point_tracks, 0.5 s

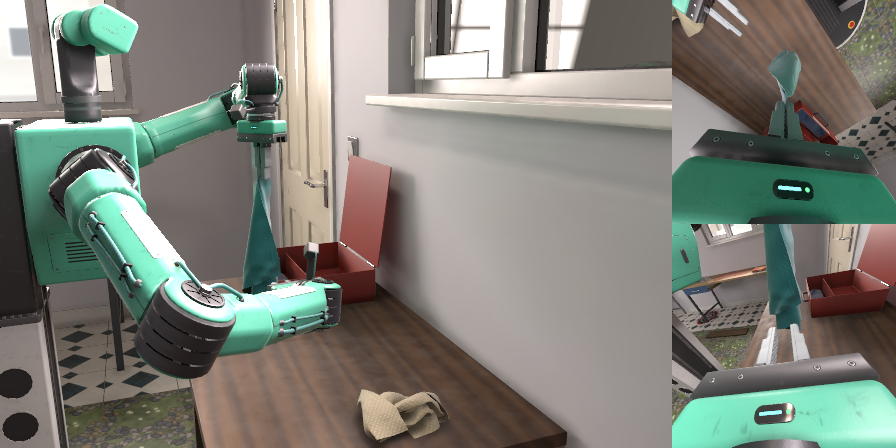R -113 132 1261, -42 -5 91, 90 -11 41, 20. L -164 -113 1363, 2 98 22, -81 -11 57, 2. Base. Camera 618, -2 -97 -23
0: (302.1, 295.0, 1.152)
1: (272.1, 287.3, 1.253)
2: (289.8, 284.5, 1.269)
10: (260.3, 119.7, 1.336)
11: (259.0, 172.9, 1.369)
12: (266.2, 173.5, 1.356)
base: (0.000, 0.000, 0.000)

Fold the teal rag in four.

0: (304.1, 293.3, 1.163)
1: (272.4, 286.1, 1.261)
2: (289.8, 283.0, 1.279)
10: (262.9, 119.7, 1.336)
11: (262.7, 172.7, 1.371)
12: (266.8, 173.7, 1.354)
